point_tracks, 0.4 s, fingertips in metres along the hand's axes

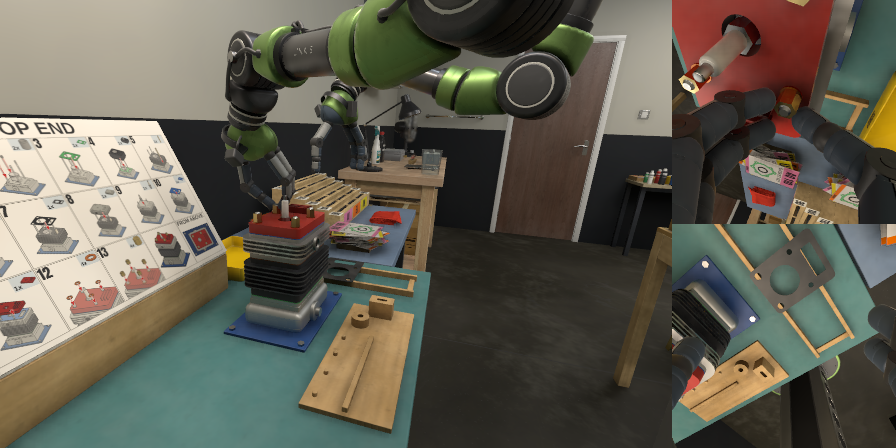R 4 -132 780, -3 96 27, 74 -16 65, 105, tips 0 -62 146, 12 61 147, -12 61 147. L -111 -44 649, 30 83 46, -93 14 35, 10, tips 0 14 146, 12 -14 147, -12 -12 148. Base. Camera 354, 4 -96 -27
0: (338.7, 106.6, 0.748)
1: (314.8, 165.0, 0.740)
2: (356.4, 162.2, 0.821)
3 thumb: (0.000, -0.062, 0.146)
4 index: (0.012, 0.061, 0.147)
5 middle: (-0.012, 0.061, 0.147)
10: (248.2, 137.6, 0.593)
11: (268.1, 200.5, 0.654)
12: (282.1, 197.9, 0.644)
13 thumb: (0.000, 0.014, 0.146)
14 index: (0.012, -0.014, 0.147)
15 middle: (-0.012, -0.012, 0.148)
base: (0.000, 0.000, 0.000)

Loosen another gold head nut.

0: (338.1, 106.9, 0.749)
1: (314.2, 165.2, 0.740)
2: (356.0, 162.4, 0.823)
10: (248.3, 140.2, 0.595)
11: (270.2, 202.4, 0.654)
12: (279.6, 200.7, 0.647)
13 thumb: (0.000, -0.025, 0.118)
14 index: (0.012, 0.019, 0.128)
15 middle: (-0.012, 0.022, 0.127)
